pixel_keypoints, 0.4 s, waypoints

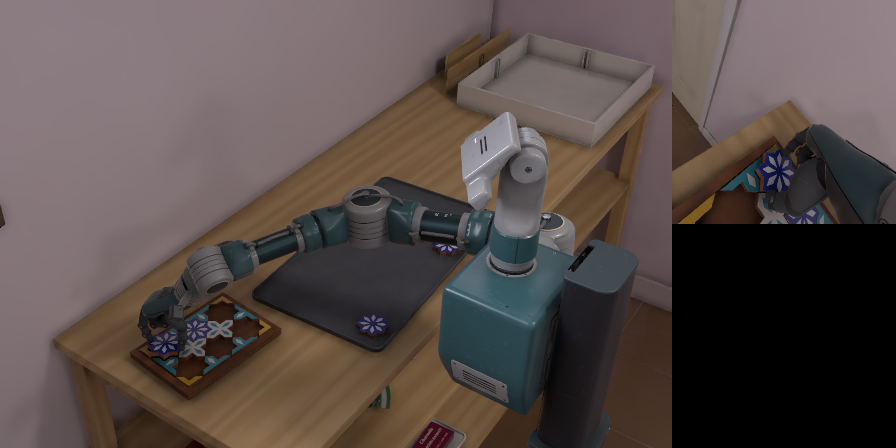R -338 229 1765, -2 81 59, -95 -21 25, 35, tips 16 12 124, 15 78 125, 6 45 63, -10 43 56, -22 42 50. Base. Camera 2091, 0 -82 -58

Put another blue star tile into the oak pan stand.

R324601501338674502321666500t501512499i501488499m500500500r500499501l500500500 B500500500
